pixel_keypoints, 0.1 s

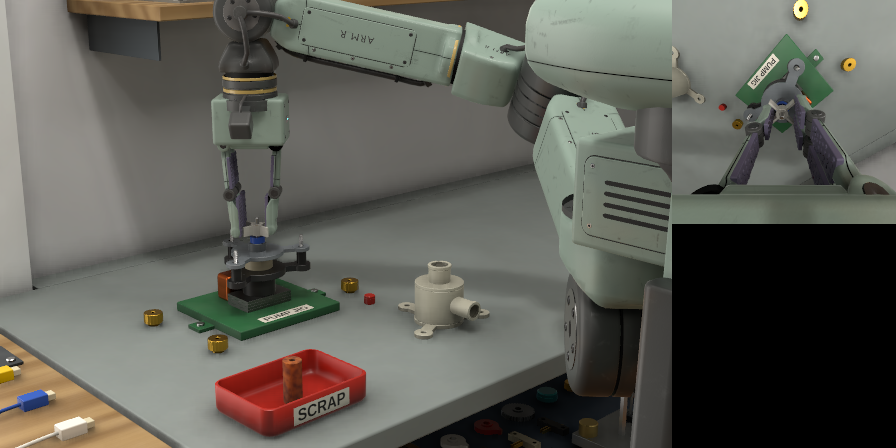R -98 -7 1233, 1 96 27, -100 -1 8, 25. Camera 444, -1 -96 -27

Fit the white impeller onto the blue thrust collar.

R415344500442491500395491501
